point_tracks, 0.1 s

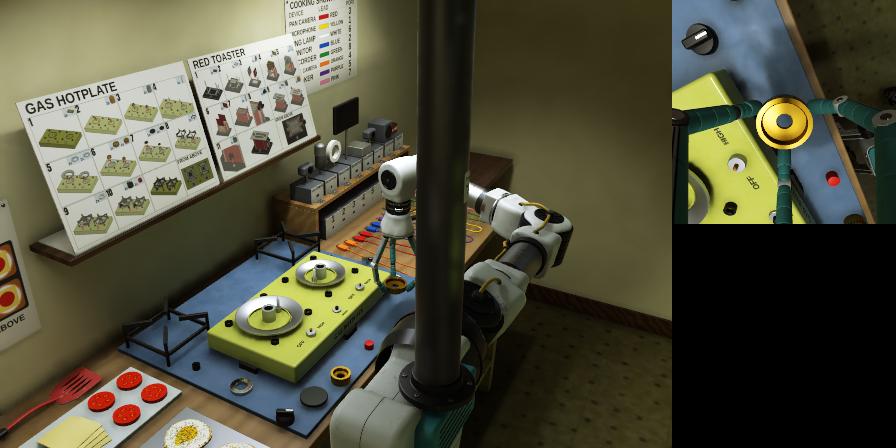R 148 150 1548, 1 90 44, 6 44 -90, 54, tips 0 -32 199, 29 17 200, -29 17 199. Base. Camera 914, -1 -90 -44
0: (395.8, 240.5, 1.495)
1: (392.2, 275.2, 1.581)
2: (396.4, 290.7, 1.515)
3: (0.000, -0.032, 0.199)
4: (0.029, 0.017, 0.200)
5: (-0.029, 0.017, 0.199)
base: (0.000, 0.000, 0.000)

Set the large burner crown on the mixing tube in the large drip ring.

0: (379.8, 224.8, 1.460)
1: (377.4, 262.7, 1.539)
2: (380.2, 274.9, 1.486)
3: (0.000, -0.024, 0.197)
4: (0.018, 0.010, 0.197)
5: (-0.018, 0.011, 0.197)
